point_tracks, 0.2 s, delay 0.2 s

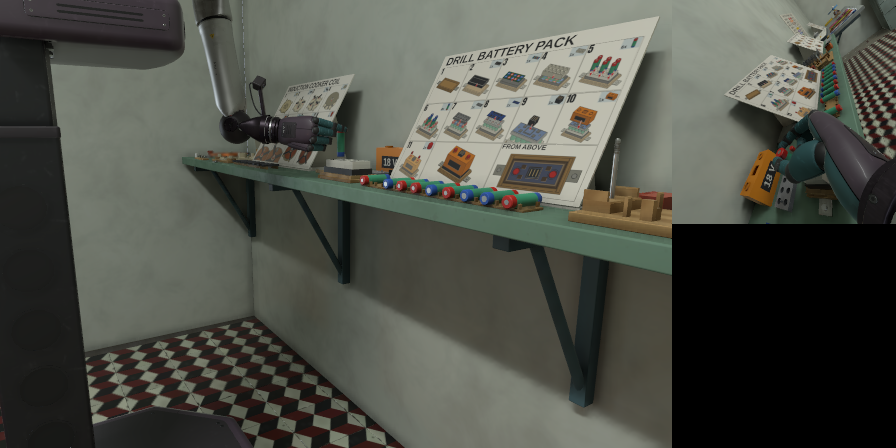R 8 -216 1073, 87 1 49, 48 17 -86, 5, tips 16 32 124, 16 59 125, 7 45 63, -11 42 56, -22 42 51. Base. Camera 907, 0 -98 -19
0: (290.3, 122.7, 1.014)
1: (335.7, 128.6, 1.084)
2: (341.1, 128.6, 1.062)
3: (0.016, 0.032, 0.124)
4: (0.016, 0.059, 0.125)
5: (0.007, 0.045, 0.063)
6: (-0.011, 0.042, 0.056)
7: (-0.022, 0.042, 0.051)
base: (0.000, 0.000, 0.000)

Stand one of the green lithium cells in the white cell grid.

0: (290.9, 123.6, 1.016)
1: (336.7, 129.5, 1.083)
2: (341.0, 129.5, 1.066)
3: (0.017, 0.046, 0.120)
4: (0.018, 0.045, 0.120)
6: (-0.011, 0.043, 0.056)
